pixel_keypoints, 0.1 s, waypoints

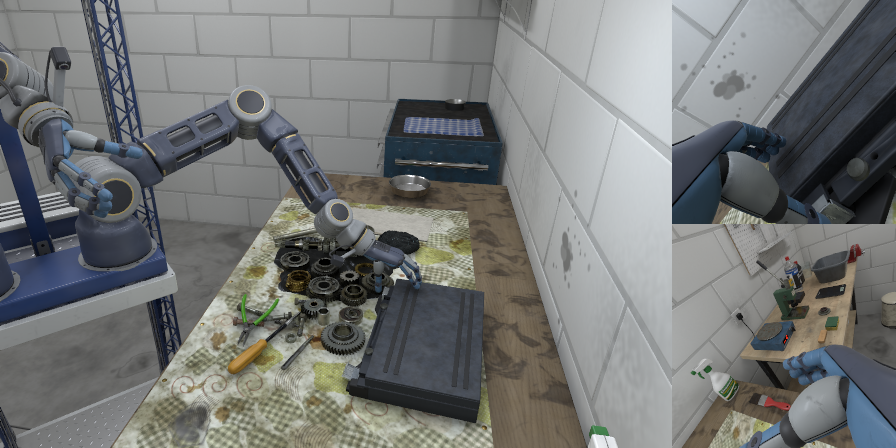R -281 -65 639, 92 34 20, -9 67 -74, 81, tips 13 -10 103, 18 89 104, 3 90 105, -11 90 102. L 142 144 1144, 28 88 37, -92 15 35, 79, tips 13 5 105, 18 -86 105, 3 -87 105, -10 -87 102. Camera 717, 0 -89 -46

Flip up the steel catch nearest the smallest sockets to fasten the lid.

R189372500299392500268460500 L532487488530562488573540496t500505499i500497499m500498500r500498500
